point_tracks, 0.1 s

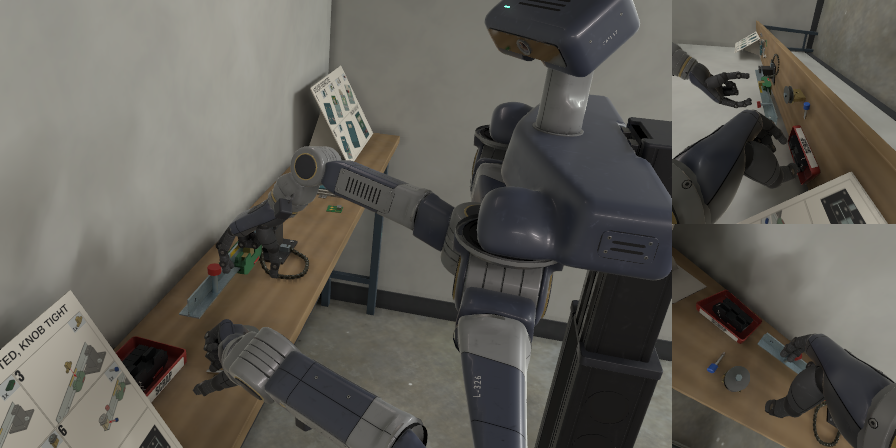R -156 80 1076, -5 90 44, -98 -13 17, 71, tips 15 4 125, 24 90 125, 7 90 125, -10 40 66, -21 39 60. L -192 230 889, -73 50 47, -26 44 -86, 20, tips 15 -22 124, 15 -71 125, 6 -43 74, -10 -40 66, -21 -39 60. Base. Camera 721, 5 -90 -44
0: (248.5, 207.4, 1.022)
1: (273.8, 270.6, 1.068)
2: (226.1, 263.4, 1.083)
3: (0.015, 0.004, 0.125)
4: (0.024, 0.090, 0.125)
5: (0.007, 0.090, 0.125)
6: (-0.010, 0.040, 0.066)
7: (-0.021, 0.039, 0.060)
10: (261.1, 343.5, 0.832)
11: (202.1, 384.5, 0.872)
12: (213.9, 366.9, 0.906)
13: (0.015, -0.022, 0.124)
14: (0.015, -0.071, 0.125)
15: (0.006, -0.043, 0.074)
16: (-0.010, -0.040, 0.066)
17: (-0.021, -0.039, 0.060)
base: (0.000, 0.000, 0.000)

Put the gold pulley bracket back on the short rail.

0: (245.1, 228.0, 1.013)
1: (270.7, 291.0, 1.058)
2: (222.9, 283.3, 1.074)
10: (260.0, 350.1, 0.820)
11: (200.9, 393.8, 0.858)
12: (212.2, 375.4, 0.893)
14: (0.015, -0.072, 0.125)
15: (0.006, -0.043, 0.075)
16: (-0.010, -0.041, 0.066)
